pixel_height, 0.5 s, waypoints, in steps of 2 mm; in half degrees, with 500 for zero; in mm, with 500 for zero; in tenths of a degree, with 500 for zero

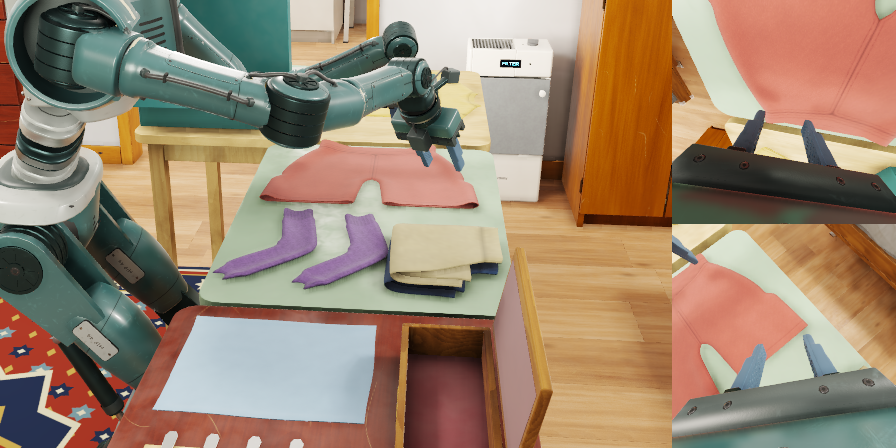R 187 577 1467, 35 85 40, 82 -8 -56, 53. L 156 602 1706, 18 93 31, -97 10 24, 52. Base. Camera 1414, 0 43 90, 100 0 0

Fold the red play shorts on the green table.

R468175397513507501500 L428130400498482512499 B501499500
